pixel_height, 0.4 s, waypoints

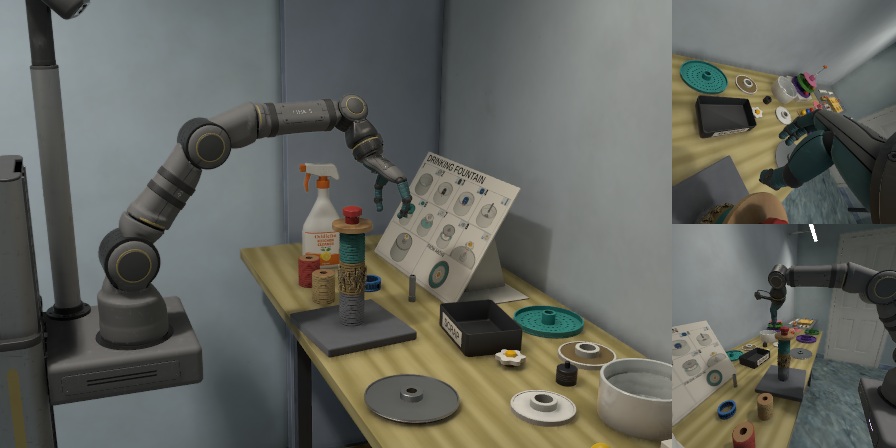R 114 443 1605, 1 100 0, 72 0 -70, 49, tips 13 9 104, 18 70 106, 3 70 105. Base. Camera 722, 0 28 96, 100 0 0

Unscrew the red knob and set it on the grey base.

R361206277500528500501t500500500i500500500m500500500 B500500500
